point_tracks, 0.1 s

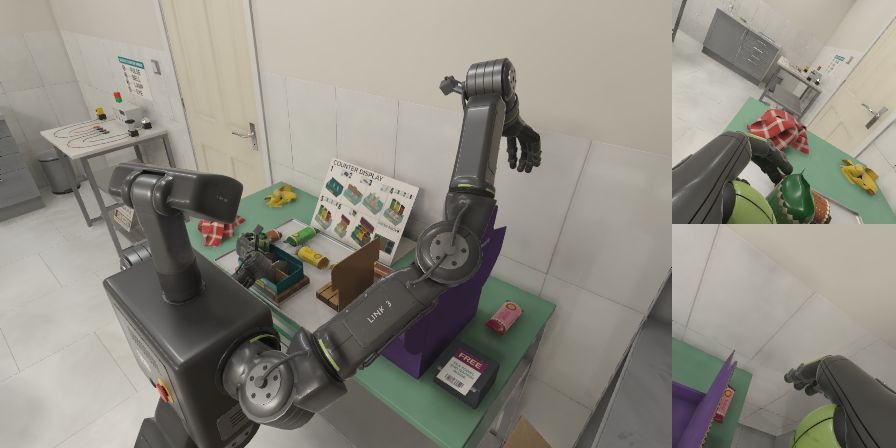R 331 -106 807, 2 84 54, 82 -33 47, 96, tips 15 -12 123, 21 106 124, 4 106 125, -13 107 122, -28 104 102. L -265 53 1366, 31 -19 93, 94 16 -28, 53, tips 15 -11 124, 25 -80 125, 7 -79 125, -10 -42 56, -22 -42 51. Base. Camera 1732, -2 -84 -54
0: (510.5, 112.2, 0.742)
1: (479.4, 178.5, 0.780)
2: (515.1, 163.5, 0.834)
3: (0.015, -0.012, 0.123)
4: (0.021, 0.106, 0.124)
5: (0.004, 0.106, 0.125)
6: (-0.013, 0.107, 0.122)
7: (-0.028, 0.104, 0.102)
10: (239.3, 246.9, 1.254)
11: (267.6, 240.1, 1.355)
12: (248.7, 236.4, 1.376)
13: (0.015, -0.011, 0.124)
14: (0.025, -0.080, 0.125)
15: (0.007, -0.079, 0.125)
16: (-0.010, -0.042, 0.056)
17: (-0.022, -0.042, 0.051)
base: (0.000, 0.000, 0.000)

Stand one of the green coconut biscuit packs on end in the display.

0: (510.4, 112.1, 0.742)
1: (479.4, 178.5, 0.780)
2: (515.0, 163.4, 0.834)
10: (239.3, 246.9, 1.253)
11: (268.9, 240.3, 1.353)
12: (247.3, 236.0, 1.376)
13: (0.015, -0.007, 0.124)
14: (0.025, -0.085, 0.125)
15: (0.007, -0.085, 0.125)
16: (-0.010, -0.040, 0.059)
17: (-0.022, -0.040, 0.053)
